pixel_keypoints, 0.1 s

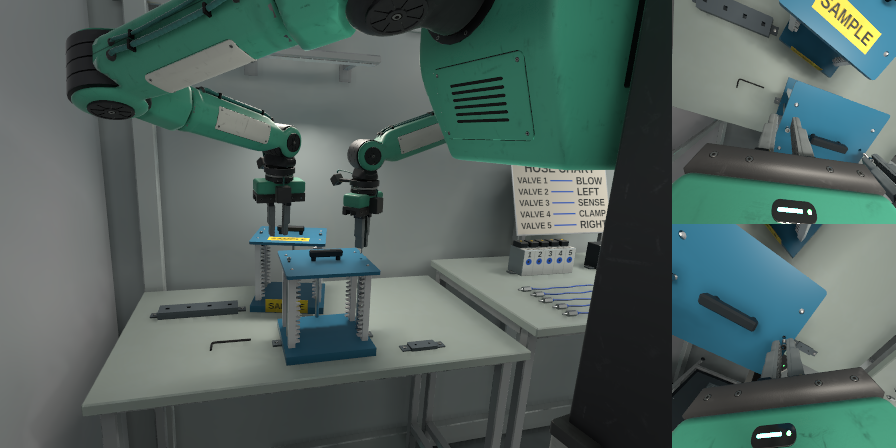R 61 44 951, -4 97 22, 56 -16 81, 9. L -136 14 928, -7 95 31, 92 -7 39, 20. Base. Camera 499, 3 -98 -22

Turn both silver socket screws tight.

R527452500522527504526524496 L446435496453509495436512488 B500500500
